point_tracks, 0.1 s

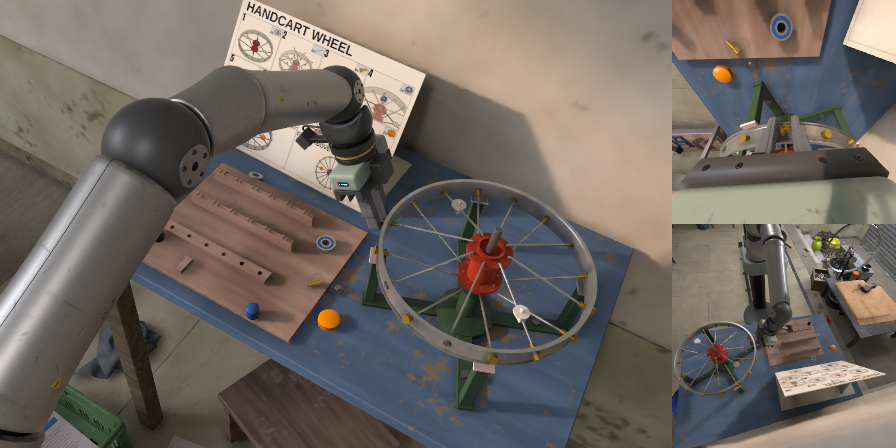R 66 -12 1062, 30 76 58, 43 -64 63, 20. Camera 916, 9 -66 -75
0: (355.9, 153.3, 0.993)
1: (371.8, 223.4, 1.050)
2: (381.6, 207.5, 1.075)

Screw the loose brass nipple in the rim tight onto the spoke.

0: (345.2, 146.9, 0.996)
1: (365.4, 217.6, 1.048)
2: (372.2, 202.1, 1.076)
